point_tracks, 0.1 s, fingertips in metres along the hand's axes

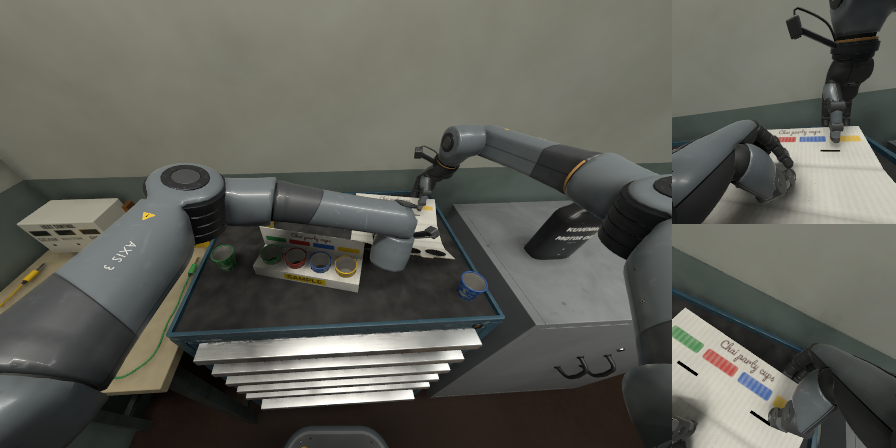R 258 -64 703, -16 90 40, 10 -39 92, 30, tips 17 23 123, 26 70 124, 6 70 124, -15 70 121. L 165 5 651, 41 26 88, 35 85 -41, 0, tips 21 -41 121, 25 -60 125, 6 -44 75, -13 -40 67. Camera 464, 0 -73 -69
0: (429.9, 164.1, 0.655)
1: (419.1, 205.1, 0.679)
2: (415.3, 200.3, 0.726)
3 thumb: (0.017, 0.023, 0.123)
4 index: (0.026, 0.070, 0.124)
5 middle: (0.006, 0.070, 0.124)
6 ring: (-0.015, 0.070, 0.121)
10: (382.8, 212.3, 0.545)
11: (393.4, 227.5, 0.646)
12: (390.3, 221.7, 0.655)
13 thumb: (0.021, -0.041, 0.121)
14 index: (0.025, -0.060, 0.125)
15 middle: (0.006, -0.044, 0.075)
16 ring: (-0.013, -0.040, 0.067)

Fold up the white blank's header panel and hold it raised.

0: (429.7, 163.9, 0.656)
1: (419.0, 204.9, 0.680)
2: (415.3, 200.1, 0.726)
3 thumb: (0.017, 0.024, 0.123)
4 index: (0.025, 0.070, 0.124)
5 middle: (0.006, 0.070, 0.125)
10: (381.9, 213.8, 0.552)
11: (393.0, 230.4, 0.652)
12: (388.5, 221.9, 0.664)
13 thumb: (0.014, -0.025, 0.125)
14 index: (0.024, -0.060, 0.125)
16 ring: (-0.013, -0.041, 0.066)
